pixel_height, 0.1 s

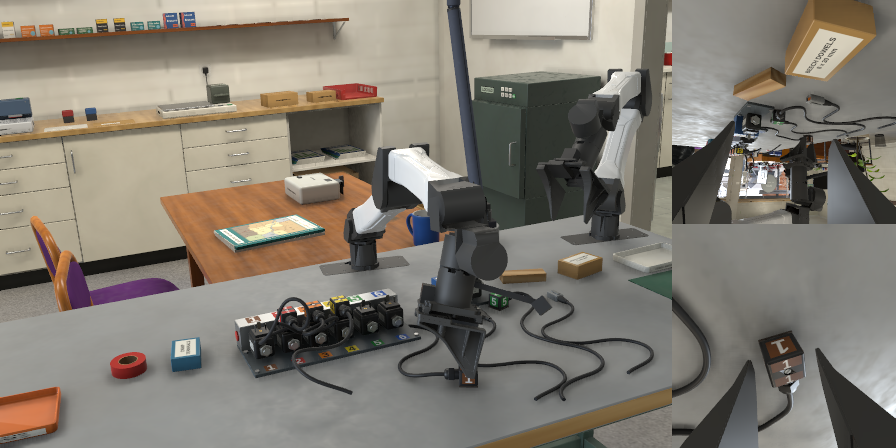R 175 524 948, -22 94 -24, -6 -26 -96, 49. L 475 438 1412, -50 70 -51, 64 -10 -76, 75. Camera 551, -2 29 96, 100 6 0

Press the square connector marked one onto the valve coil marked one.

L570216114500500500500
